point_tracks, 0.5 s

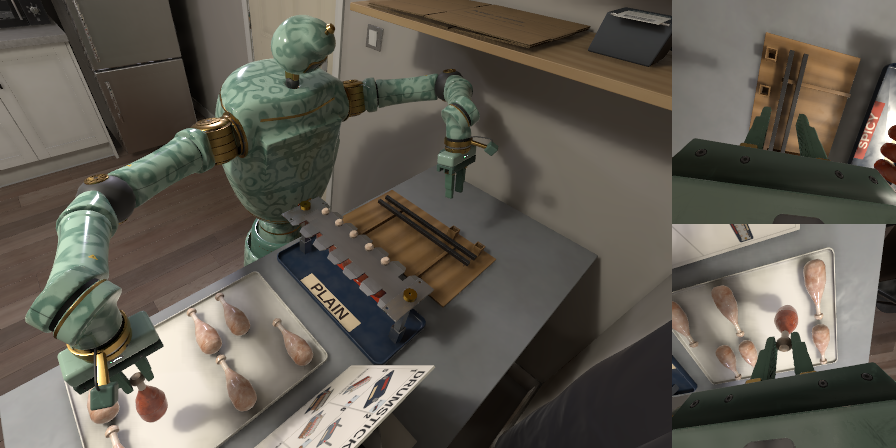R -320 249 542, -6 73 68, -76 41 -51, 21. L 332 -94 947, 11 85 52, -76 41 -51, 36. Base. Camera 754, 6 -73 -68
0: (106.0, 340.6, 0.461)
1: (149.0, 369.6, 0.552)
2: (122.2, 385.8, 0.532)
10: (456.5, 148.6, 0.885)
11: (447.4, 193.3, 0.933)
12: (459.0, 186.2, 0.961)
base: (0.000, 0.000, 0.000)

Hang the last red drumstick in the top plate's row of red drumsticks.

0: (180.7, 283.4, 0.475)
1: (209.4, 321.5, 0.566)
2: (187.8, 334.2, 0.547)
10: (456.6, 148.6, 0.885)
11: (447.5, 193.3, 0.933)
12: (459.1, 186.2, 0.961)
